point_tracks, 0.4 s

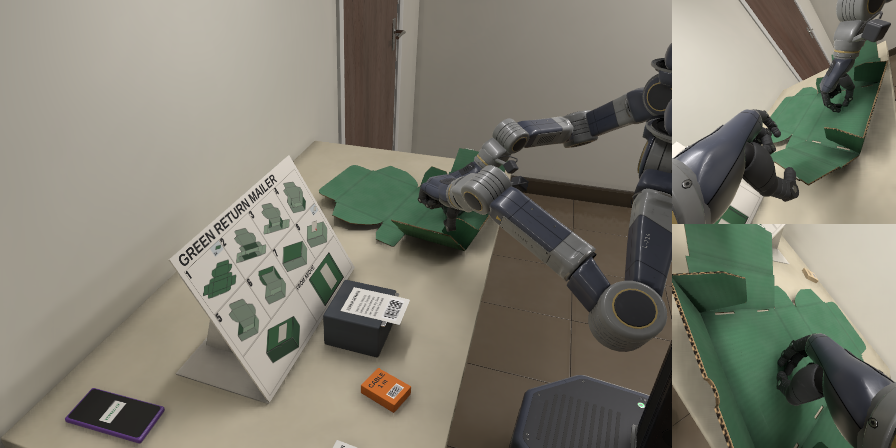R 323 -30 1449, -1 86 50, -100 3 -6, 5, tips 17 45 117, 23 70 124, 6 61 121, -10 40 62, -21 39 57. L 228 -23 1201, -10 62 78, 30 77 -57, 34, tips 15 -13 110, 15 -81 110, 6 -44 74, -10 -40 66, -22 -39 59. Base. Camera 742, -2 -86 -51
0: (462.4, 170.3, 1.388)
1: (461.4, 211.5, 1.449)
2: (452.1, 211.7, 1.448)
3: (0.017, 0.045, 0.117)
4: (0.023, 0.070, 0.124)
5: (0.006, 0.061, 0.121)
6: (-0.010, 0.040, 0.062)
7: (-0.021, 0.039, 0.057)
10: (453.1, 175.1, 1.107)
11: (443.5, 221.8, 1.186)
12: (433.7, 203.3, 1.217)
13: (0.015, -0.013, 0.110)
14: (0.015, -0.081, 0.110)
15: (0.006, -0.044, 0.074)
16: (-0.010, -0.040, 0.066)
17: (-0.022, -0.039, 0.059)
base: (0.000, 0.000, 0.000)

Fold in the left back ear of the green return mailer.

0: (462.0, 170.4, 1.390)
1: (468.2, 211.3, 1.452)
2: (444.6, 211.9, 1.448)
3: (0.015, 0.016, 0.124)
4: (0.024, 0.077, 0.126)
5: (0.006, 0.075, 0.125)
6: (-0.010, 0.040, 0.066)
7: (-0.021, 0.039, 0.059)
10: (451.5, 174.9, 1.111)
11: (442.2, 221.6, 1.189)
12: (432.4, 203.1, 1.220)
13: (0.016, -0.013, 0.109)
14: (0.015, -0.080, 0.111)
16: (-0.010, -0.040, 0.065)
17: (-0.021, -0.039, 0.059)
base: (0.000, 0.000, 0.001)
